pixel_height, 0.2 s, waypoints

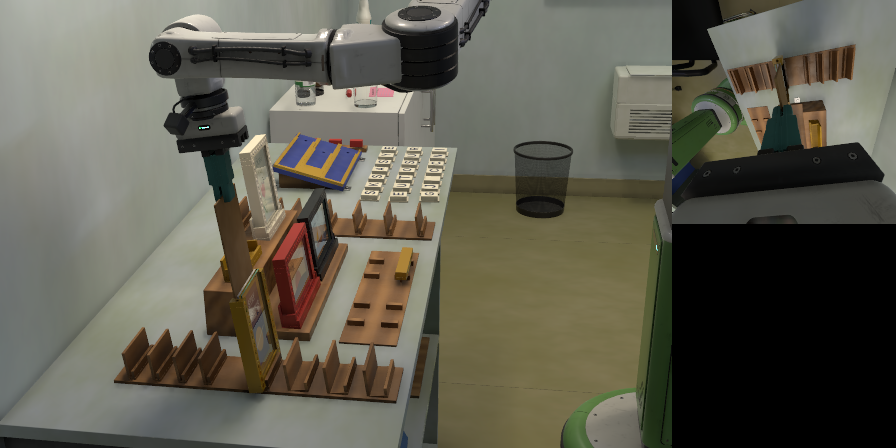R -180 465 1325, 13 99 -3, -97 14 17, 2. Base. Camera 778, -1 37 93, 100 3 0

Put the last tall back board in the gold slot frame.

R224195308500500500501 B500500500
